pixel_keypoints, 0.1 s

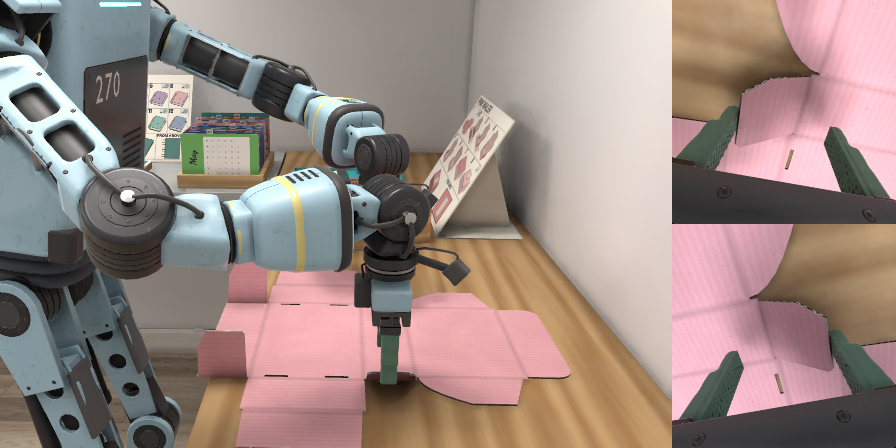R 67 175 893, -1 94 34, -1 34 -94, 80. L 72 88 1159, -1 96 28, -2 28 -96, 80. Base. Camera 494, 1 -95 -31

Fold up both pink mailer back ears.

R553596490547690489551750493 L542485516541598518539570512 B500500500
